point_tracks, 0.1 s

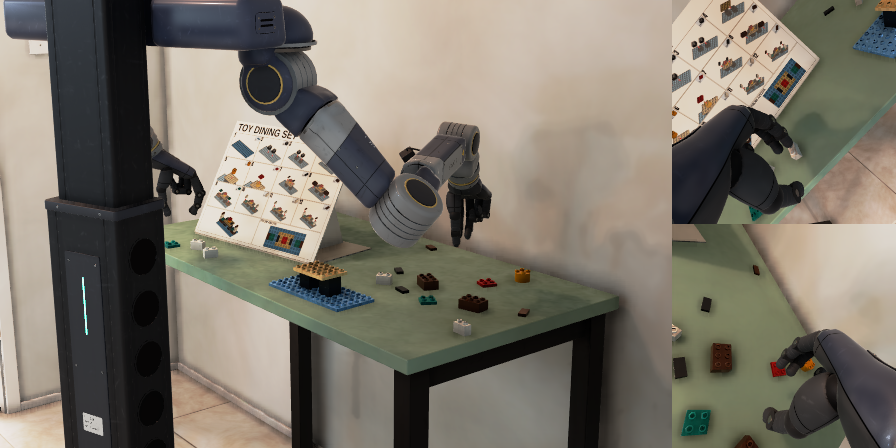R 244 23 2058, 0 97 24, 33 -23 92, 47, tips 15 16 124, 24 79 126, 6 78 125, -10 40 66, -22 39 59. L -342 -33 2300, 1 97 24, -93 10 -36, 41, tips 15 -18 124, 24 -75 126, 7 -75 126, -10 -40 66, -21 -39 60. Base. Camera 1413, -1 -97 -24
0: (460.8, 174.7, 2.029)
1: (455.2, 238.6, 2.028)
2: (462.7, 230.4, 2.089)
3: (0.015, 0.016, 0.124)
4: (0.024, 0.079, 0.126)
5: (0.006, 0.078, 0.125)
6: (-0.010, 0.040, 0.066)
7: (-0.022, 0.039, 0.059)
10: (177.0, 154.4, 2.271)
11: (165.8, 209.5, 2.289)
12: (193.1, 206.9, 2.311)
13: (0.015, -0.018, 0.124)
14: (0.024, -0.075, 0.126)
15: (0.007, -0.075, 0.126)
16: (-0.010, -0.040, 0.066)
17: (-0.021, -0.039, 0.060)
base: (0.000, 0.000, 0.000)

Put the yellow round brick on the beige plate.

0: (478.1, 174.8, 2.056)
1: (471.1, 237.4, 2.058)
2: (481.9, 230.2, 2.113)
3: (0.015, 0.018, 0.124)
4: (0.024, 0.076, 0.126)
5: (0.006, 0.076, 0.125)
7: (-0.021, 0.039, 0.059)
10: (176.9, 154.4, 2.271)
11: (165.6, 209.4, 2.289)
12: (193.1, 206.8, 2.311)
13: (0.015, -0.019, 0.124)
14: (0.023, -0.075, 0.126)
17: (-0.021, -0.039, 0.059)
